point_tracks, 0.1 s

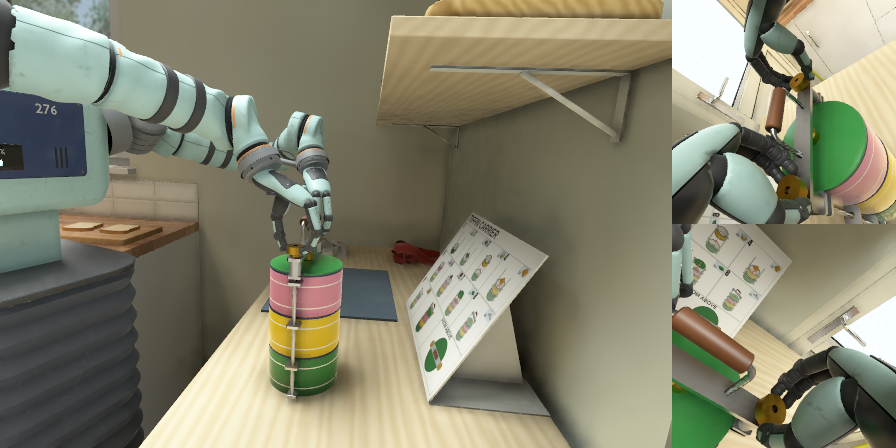R -62 32 558, -4 98 19, 91 11 -39, 24, tips 12 22 104, 20 59 105, 5 58 105. L -40 7 700, -4 98 19, -43 -19 88, 23, tips 14 -22 104, 20 -57 104, 5 -59 105. Base. Camera 1259, 4 -98 -19
0: (294.7, 163.4, 0.536)
1: (280.6, 242.7, 0.567)
2: (306.2, 246.6, 0.550)
3: (0.012, 0.022, 0.104)
4: (0.020, 0.059, 0.105)
5: (0.005, 0.058, 0.105)
10: (316.1, 162.0, 0.678)
11: (309.7, 224.6, 0.719)
12: (318.4, 229.1, 0.681)
13: (0.014, -0.022, 0.104)
14: (0.020, -0.057, 0.104)
15: (0.005, -0.059, 0.105)
base: (0.000, 0.000, 0.000)

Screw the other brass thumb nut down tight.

0: (296.1, 164.0, 0.537)
1: (279.4, 243.1, 0.566)
2: (309.1, 246.7, 0.553)
3: (0.012, 0.021, 0.104)
4: (0.020, 0.061, 0.105)
5: (0.005, 0.060, 0.105)
10: (317.0, 162.5, 0.679)
11: (308.9, 224.9, 0.720)
12: (320.8, 229.5, 0.682)
14: (0.020, -0.059, 0.105)
15: (0.005, -0.060, 0.105)
